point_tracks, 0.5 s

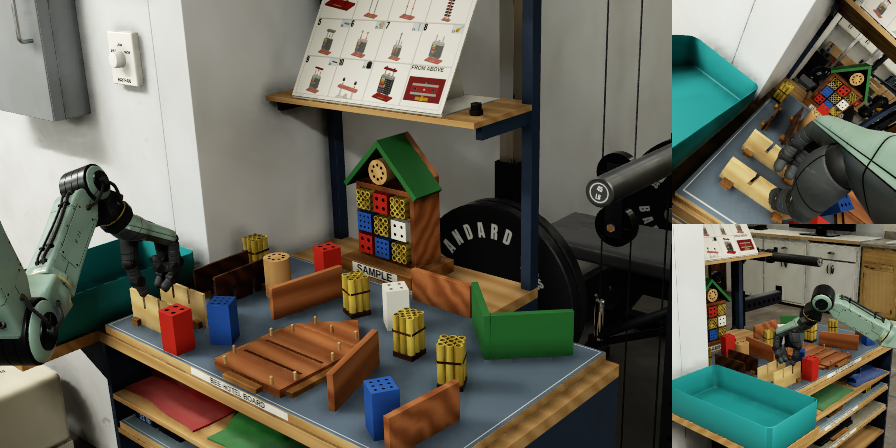R -357 118 1783, 6 95 31, 70 -26 66, 23, tips 19 35 148, 31 77 150, 8 77 150, -14 48 80. Base. Camera 1473, -6 -95 -32
0: (144.1, 224.9, 1.745)
1: (142.5, 286.7, 1.768)
2: (160.8, 280.0, 1.797)
3: (0.019, 0.035, 0.148)
4: (0.031, 0.077, 0.150)
5: (0.008, 0.077, 0.150)
6: (-0.014, 0.048, 0.080)
base: (0.000, 0.000, 0.000)

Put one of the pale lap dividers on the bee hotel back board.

0: (142.7, 227.1, 1.750)
1: (140.8, 288.5, 1.774)
2: (159.2, 281.8, 1.803)
3: (0.020, 0.035, 0.149)
